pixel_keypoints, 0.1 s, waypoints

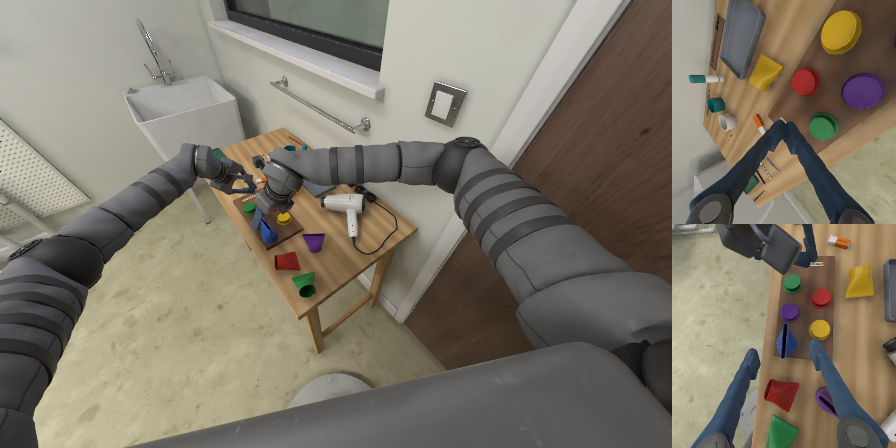R -203 -23 678, -40 36 84, 62 -57 54, 78. L -313 -132 828, 19 12 97, -39 92 -4, 0. Camera 643, 0 -65 -76

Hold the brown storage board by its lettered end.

R438467564417504549438475549 L398434570415448563416440562
